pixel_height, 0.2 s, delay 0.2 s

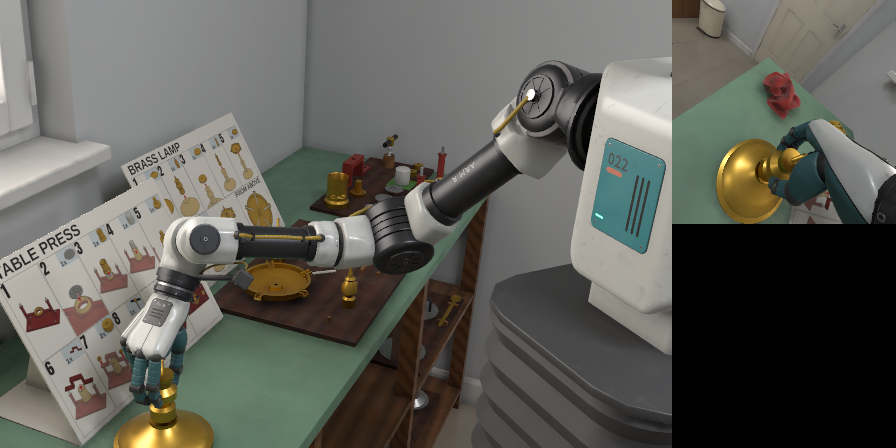R -219 735 995, -1 100 0, -39 0 -92, 36, tips 16 21 124, 24 72 125, 7 73 125, -10 43 56, -22 42 51. Base. Camera 834, 2 41 91, 100 -5 0

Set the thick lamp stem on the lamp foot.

R163387101499508499485t502522494i498489497m499490496r500499500l500500500
